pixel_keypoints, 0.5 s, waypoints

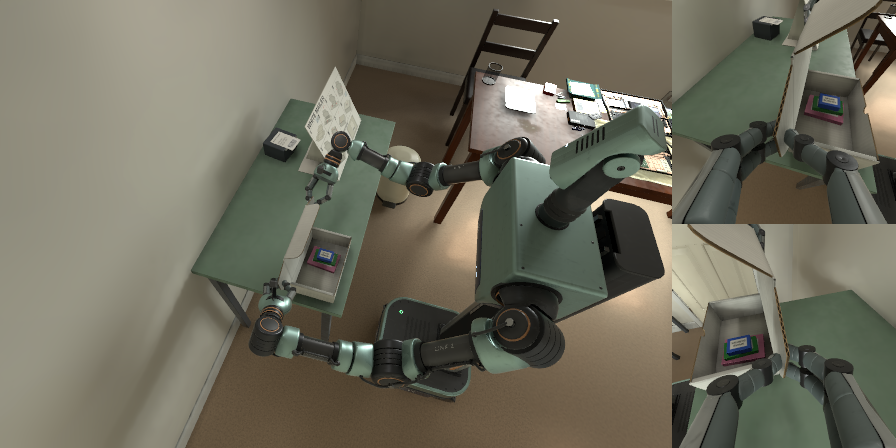R -81 -77 1159, -41 90 11, -88 -43 21, 0, tips 0 -9 145, 12 5 146, -12 6 146. L -167 185 990, 0 -36 93, 100 7 2, 0, tips 0 7 145, 12 -8 146, -12 -9 146. Base. Camera 1906, 5 -53 -84

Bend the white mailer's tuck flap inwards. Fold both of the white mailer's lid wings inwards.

R494424496480471497476466499t500520489i500481489m500485493 L443623501450587500444589500t500477487i500518491m500516492 B501500500
